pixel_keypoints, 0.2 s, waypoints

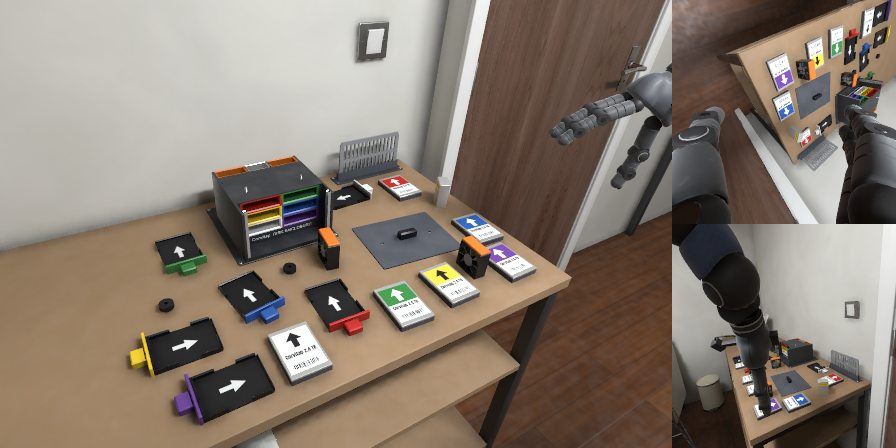R 491 -128 856, -58 68 45, -81 -43 -39, 152, tips 0 -92 177, 15 90 178, -15 90 178. Base. Camera 1388, 4 -83 -56

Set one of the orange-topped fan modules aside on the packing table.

R795337515767442511714378511i500500500m500500500 B500500500
